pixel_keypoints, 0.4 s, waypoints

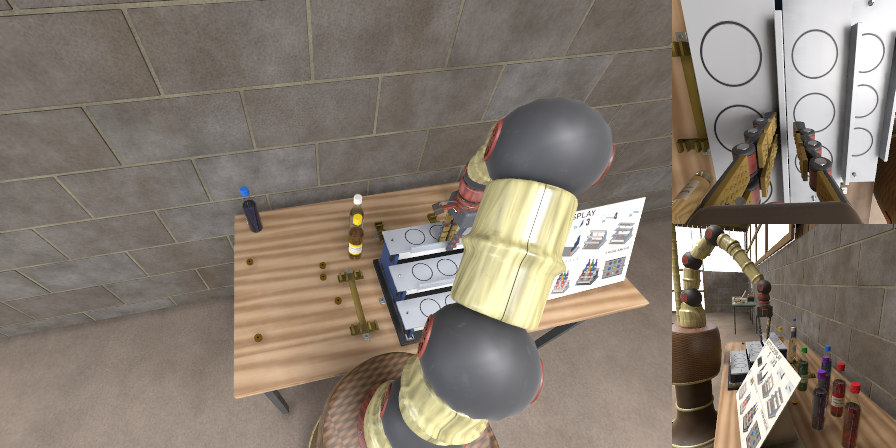R 344 54 933, 0 63 78, 20 76 -62, 22. Base. Camera 1720, 0 -63 -77

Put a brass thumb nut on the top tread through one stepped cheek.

R635469466616498476625522462 B500501500
